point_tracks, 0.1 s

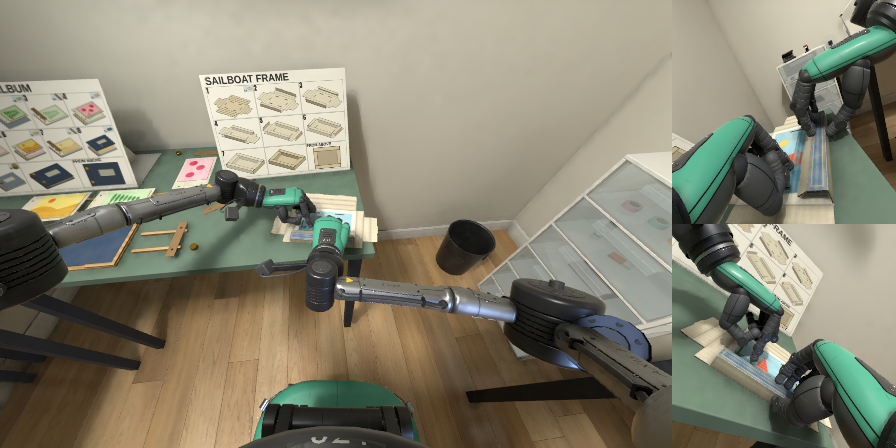R -25 36 566, 3 22 97, 7 -97 22, 14, tips 15 32 124, 21 61 125, 4 62 126, -12 59 121, -28 58 109. L -73 -1 611, 49 65 58, -86 48 17, 0, tips 21 -44 80, 17 -47 124, 6 -44 74, -10 -40 66, -23 -39 59. Base. Head 1 41. Camera 489, 0 -63 -77
0: (320.6, 228.0, 0.449)
1: (324.6, 244.2, 0.562)
2: (325.7, 230.8, 0.569)
3: (0.015, 0.032, 0.124)
4: (0.021, 0.061, 0.125)
5: (0.004, 0.062, 0.126)
6: (-0.012, 0.059, 0.121)
7: (-0.028, 0.058, 0.109)
10: (280.5, 190.1, 0.541)
11: (305.0, 224.4, 0.612)
12: (311.2, 220.9, 0.609)
13: (0.021, -0.044, 0.080)
14: (0.017, -0.047, 0.124)
15: (0.006, -0.044, 0.074)
16: (-0.010, -0.040, 0.066)
17: (-0.023, -0.039, 0.059)
base: (0.000, 0.000, 0.000)
head: (0.013, 0.716)

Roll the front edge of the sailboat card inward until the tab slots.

0: (321.2, 227.8, 0.451)
1: (325.0, 243.4, 0.564)
2: (326.1, 231.4, 0.571)
3: (0.015, 0.033, 0.124)
4: (0.021, 0.060, 0.125)
5: (0.004, 0.059, 0.125)
10: (298.8, 184.6, 0.560)
11: (315.4, 225.7, 0.609)
12: (322.2, 222.8, 0.608)
13: (0.021, -0.045, 0.080)
14: (0.017, -0.048, 0.125)
15: (0.006, -0.044, 0.075)
head: (0.015, 0.716)
